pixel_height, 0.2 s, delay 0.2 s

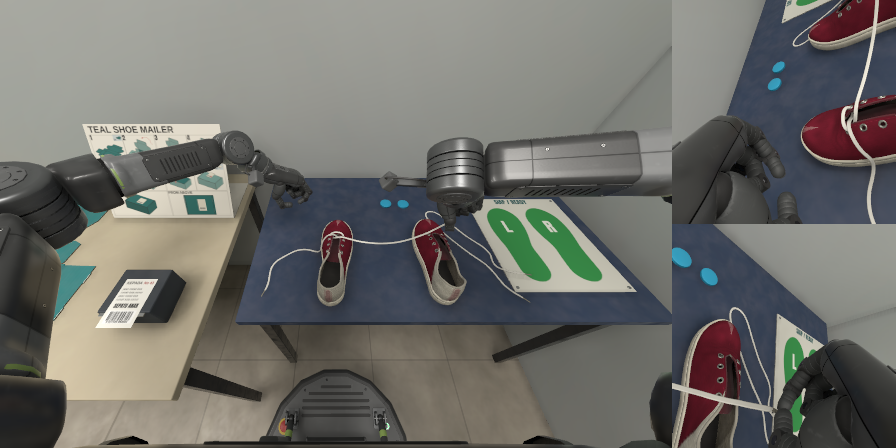R 252 370 321, 31 94 -15, 44 -1 90, 0, tips 17 39 107, 19 51 109, 7 44 68, -10 41 60, -21 40 54. L -116 450 460, 4 100 -7, -88 0 -47, 5, tips 17 -32 106, 18 -62 108, 6 -43 74, -10 -40 66, -21 -39 60. Base. Head 0 46. Camera 602, 0 75 66, 100 0 0

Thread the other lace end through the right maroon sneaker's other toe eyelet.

R417236155504495510500t501504498i501496497m500500500r500500500l500500500 L294205152500500500501t500500500i500500500m500500499r500500500l500500500 B500500500
